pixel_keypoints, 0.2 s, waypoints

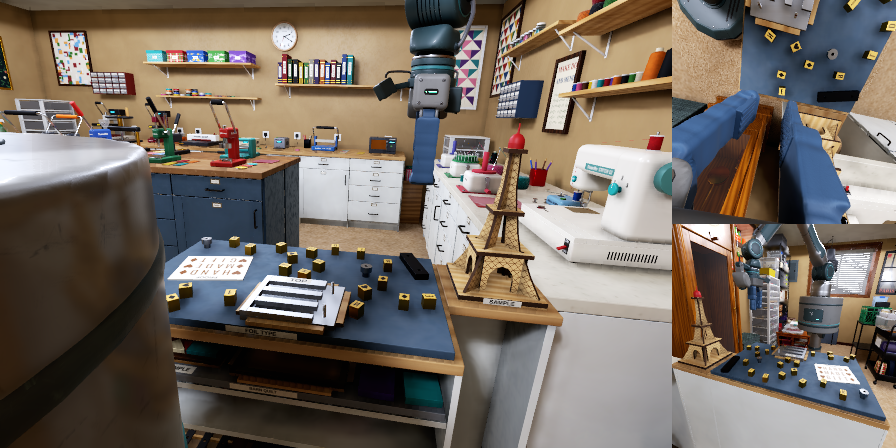R 139 -78 559, -3 95 30, 23 -29 93, 30. Base. Camera 340, 3 -95 -30

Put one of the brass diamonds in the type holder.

R591332511583450511583442510 B500500500
